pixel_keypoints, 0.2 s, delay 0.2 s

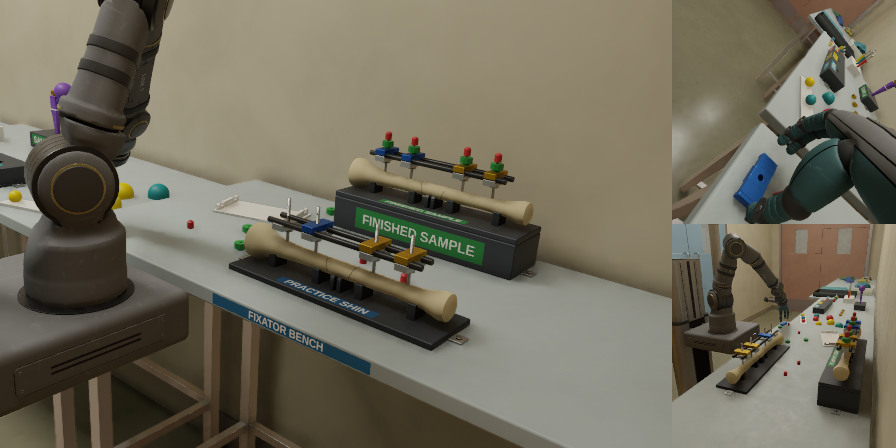R -459 -31 1242, -7 95 31, -75 -26 62, 62, tips 12 2 105, 20 76 105, 5 77 106. Base. Camera 423, 7 -95 -31

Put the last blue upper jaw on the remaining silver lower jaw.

R255389503270491502245474504t500500500i500500500m500500500 B500500500
